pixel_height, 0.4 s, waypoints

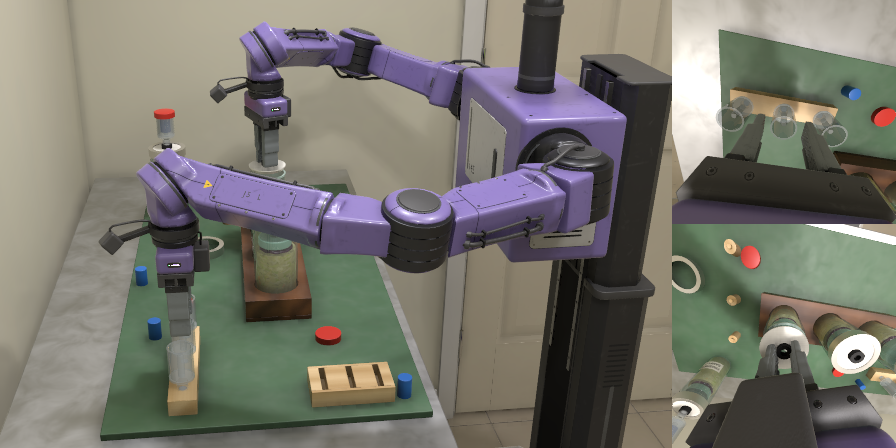R -127 535 1523, 0 100 0, 46 0 -89, 21. L -220 622 1073, 0 100 0, -12 0 99, 52. Base. Camera 735, 0 40 92, 100 -1 0

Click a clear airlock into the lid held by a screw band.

R267164185500500500492 L181331087500500500500 B500500500
